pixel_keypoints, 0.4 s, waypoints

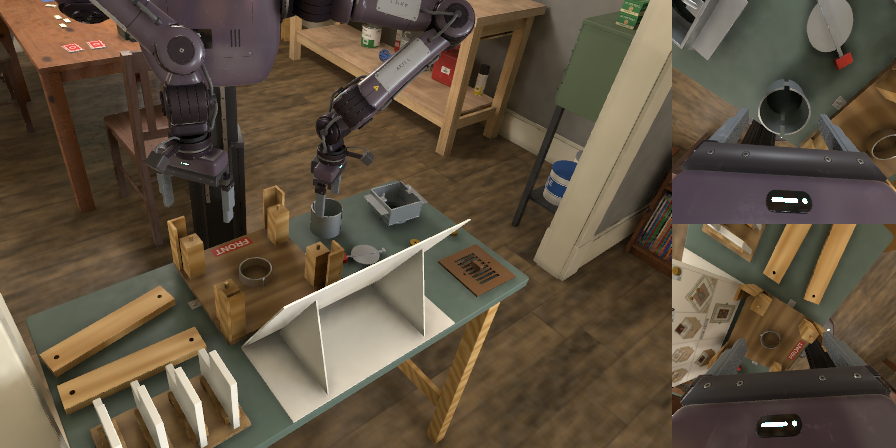R -253 -32 933, -8 78 63, -95 -25 18, 110. L -21 -60 1280, -8 77 63, -33 57 -75, 100. Base. Camera 846, 8 -78 -62

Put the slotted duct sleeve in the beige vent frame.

R356388500 L493422521481501520498463518 B500500500
